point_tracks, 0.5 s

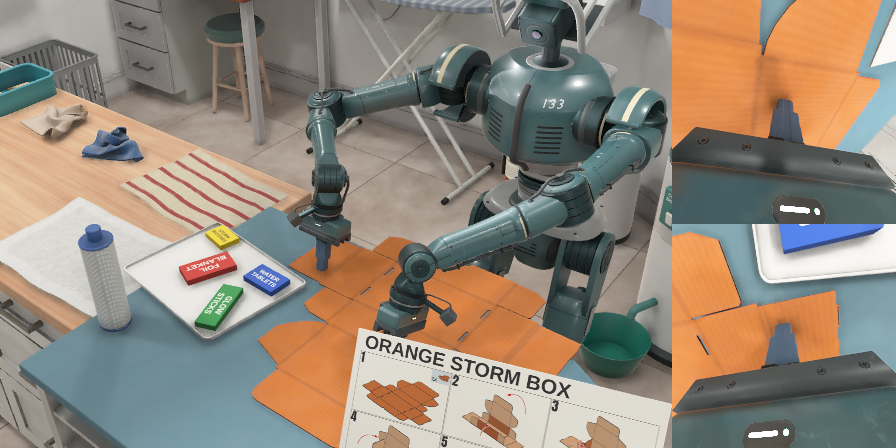R -31 90 1795, -7 90 44, -77 -33 55, 0. L 101 266 1522, -22 94 26, -60 8 -79, 0. Base. Camera 1086, -4 -83 -55
0: (324.9, 215.0, 1.742)
1: (324.7, 265.0, 1.789)
2: (317.9, 261.8, 1.800)
10: (404.0, 305.7, 1.491)
11: (385.5, 364.6, 1.514)
12: (391.3, 362.3, 1.530)
base: (0.000, 0.000, 0.000)

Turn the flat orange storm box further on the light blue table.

0: (322.6, 213.9, 1.736)
1: (329.4, 267.4, 1.772)
2: (309.0, 257.8, 1.805)
10: (403.3, 303.5, 1.486)
11: (384.7, 362.7, 1.509)
12: (390.5, 360.4, 1.525)
